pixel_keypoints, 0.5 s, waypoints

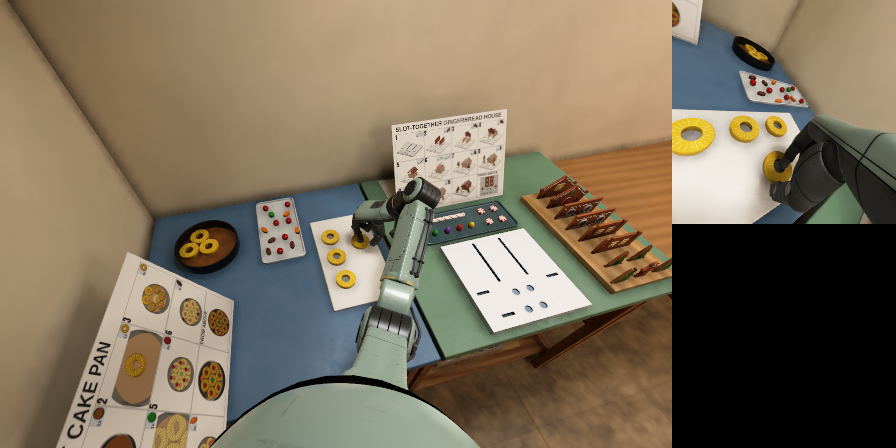R 95 45 936, 0 67 74, -82 -42 38, 12, tips 19 34 149, 21 78 150, 8 53 90, -13 48 80. Base. Camera 766, 0 -67 -74

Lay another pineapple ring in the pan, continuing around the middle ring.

R532484511535528508523520512t500500500i500500500m500499500r500501499 B500500500
